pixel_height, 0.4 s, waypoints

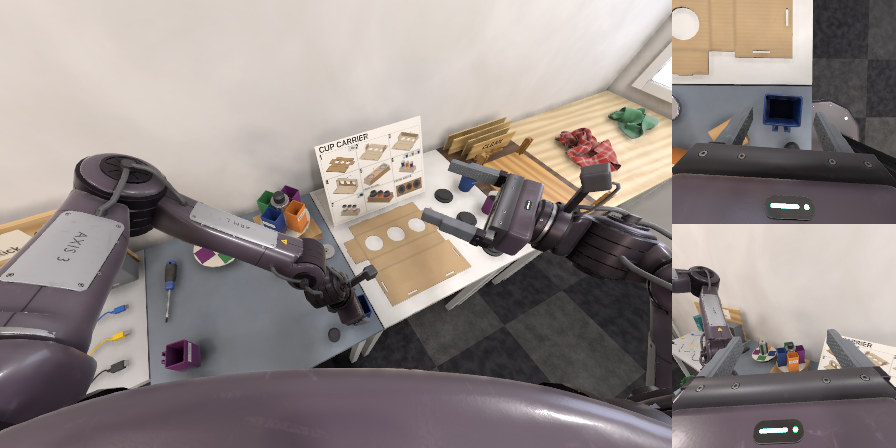R 171 295 276, -84 7 54, 54 -4 84, 110. L 57 671 216, 38 91 14, 36 -1 -93, 80. Base. Camera 790, 0 81 58, 100 0 0

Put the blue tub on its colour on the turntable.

R444189495500500500500 L359306080500501500490 B500500500
